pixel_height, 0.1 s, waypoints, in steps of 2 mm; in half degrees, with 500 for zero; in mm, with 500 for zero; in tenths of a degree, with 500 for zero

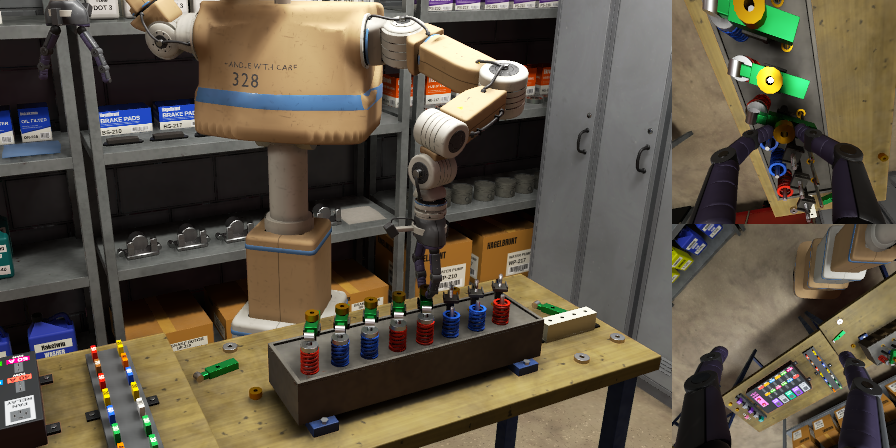R -539 220 1443, 0 100 0, 97 0 -25, 126, tips 0 -74 146, 0 74 147. L 175 587 1206, 0 100 0, -24 0 97, 22, tips 0 20 147, 0 -19 147. Base. Camera 1582, 0 35 93, 100 0 0

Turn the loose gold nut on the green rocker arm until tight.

R073074681 L425286498500564500482t500482493i500523489 B500500499
